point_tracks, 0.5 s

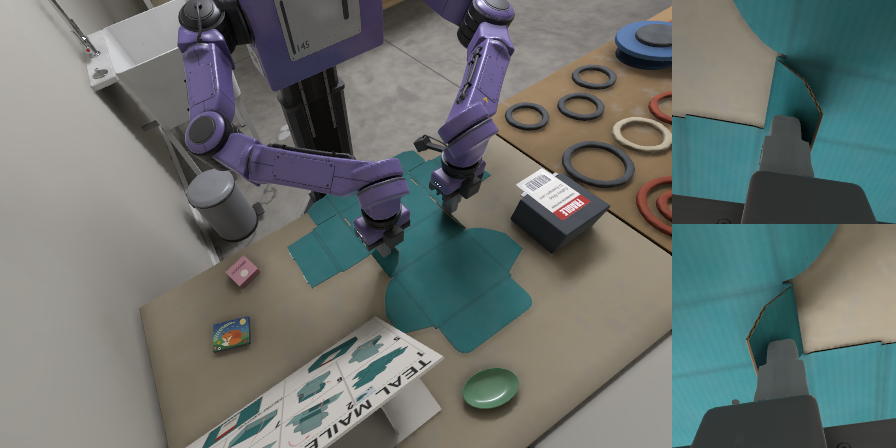R 100 51 673, 15 54 83, -84 51 -18, 0. L 251 -42 706, 15 54 83, -84 51 -18, 0. Base. Camera 653, -15 -54 -83
0: (380.7, 215.3, 0.574)
1: (386.2, 244.9, 0.675)
2: (378.4, 249.8, 0.671)
10: (457.8, 166.7, 0.606)
11: (445.4, 206.3, 0.704)
12: (452.4, 201.8, 0.707)
base: (0.000, 0.000, 0.000)

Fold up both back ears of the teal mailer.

0: (388.4, 220.6, 0.605)
1: (392.7, 248.2, 0.706)
2: (385.3, 252.9, 0.702)
10: (448.2, 182.1, 0.632)
11: (437.5, 218.4, 0.729)
12: (444.4, 213.9, 0.733)
